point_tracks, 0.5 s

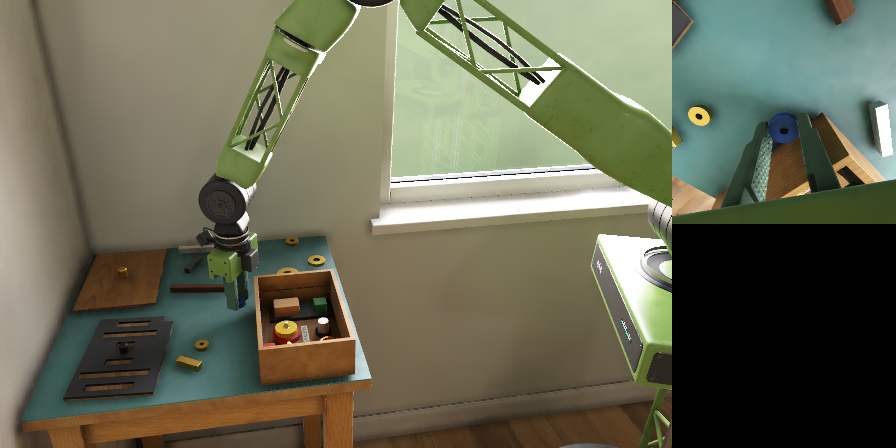R -197 161 1111, -1 89 45, 34 -42 84, 28. Base. Camera 681, 0 -89 -45
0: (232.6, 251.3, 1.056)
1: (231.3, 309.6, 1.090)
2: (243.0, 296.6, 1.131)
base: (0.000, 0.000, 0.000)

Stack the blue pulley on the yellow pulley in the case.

0: (243.5, 222.7, 1.007)
1: (242.8, 283.4, 1.045)
2: (253.5, 273.2, 1.077)
